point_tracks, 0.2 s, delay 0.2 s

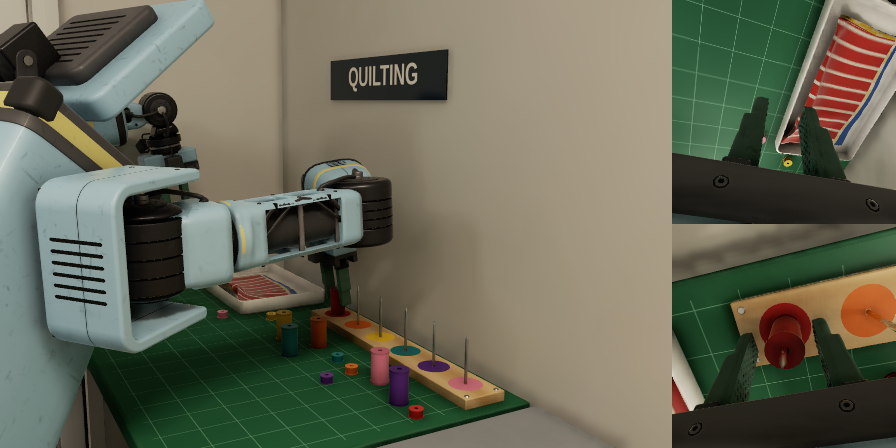R 3 136 1359, 13 96 23, 48 15 -87, 48. L -331 -33 1489, 14 95 26, 83 -26 49, 28. Base. Camera 418, 0 -99 -17
0: (328.5, 233.8, 1.331)
1: (328.5, 290.0, 1.388)
2: (345.5, 298.3, 1.329)
10: (165.3, 151.1, 1.458)
11: (187.6, 204.4, 1.501)
12: (166.2, 210.1, 1.478)
base: (0.000, 0.000, 0.000)

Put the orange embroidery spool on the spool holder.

0: (316.1, 223.7, 1.314)
1: (316.6, 281.0, 1.372)
2: (333.3, 289.0, 1.313)
